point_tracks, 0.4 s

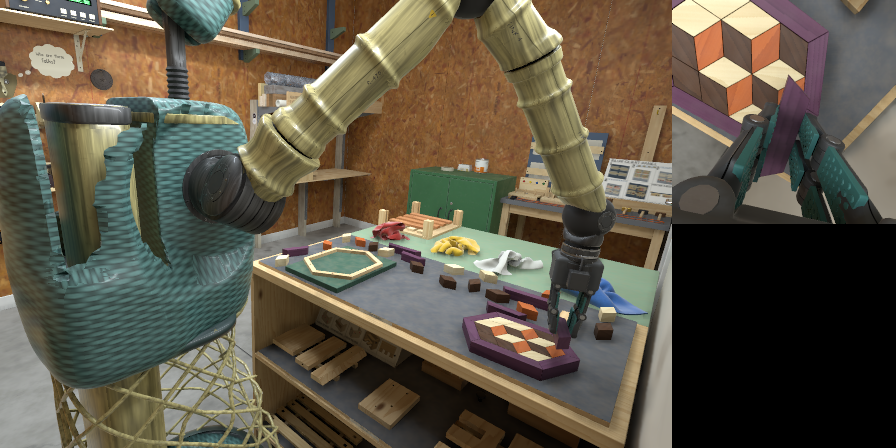R 475 206 779, -5 96 27, 91 15 -37, 23. Base. Camera 508, 4 -96 -27
0: (574.5, 268.3, 0.747)
1: (550.2, 319.0, 0.788)
2: (573.7, 324.1, 0.771)
base: (0.000, 0.000, 0.000)

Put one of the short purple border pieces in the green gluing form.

0: (515.8, 253.1, 0.818)
1: (498.6, 301.8, 0.851)
2: (513.7, 303.4, 0.848)
